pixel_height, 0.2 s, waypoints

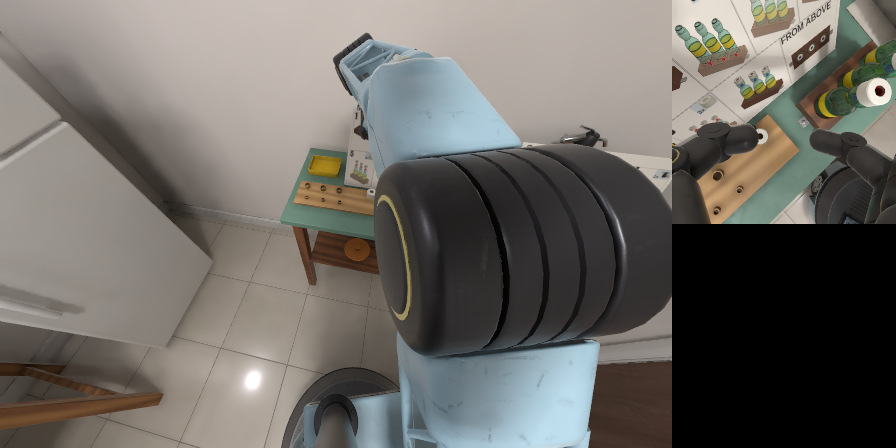R 171 437 581, 45 87 20, 57 -11 -82, 46, tips 0 -36 158, 30 122 159, 0 34 160, -30 124 158. Base. Head 83 55. Camera 675, 0 82 57, 100 0 0

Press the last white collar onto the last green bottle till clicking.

R381154207500501498499t500499500i500503497m500500500r500502498 B500500500 E499500
